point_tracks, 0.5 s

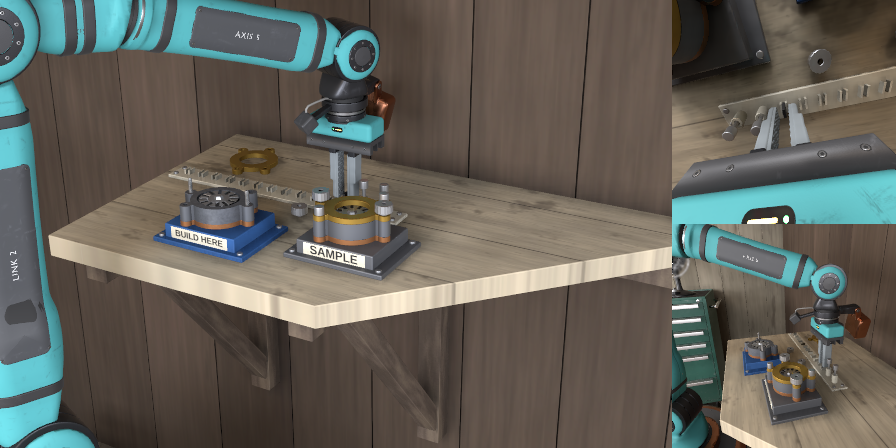R 16 -53 1738, 2 91 42, -87 -20 46, 15. Camera 712, -2 -91 -42
0: (344.0, 115.2, 1.688)
1: (354.8, 190.6, 1.730)
2: (335.3, 186.5, 1.746)

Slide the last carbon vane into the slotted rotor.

0: (343.4, 114.8, 1.688)
1: (350.1, 189.3, 1.733)
2: (338.9, 186.9, 1.743)
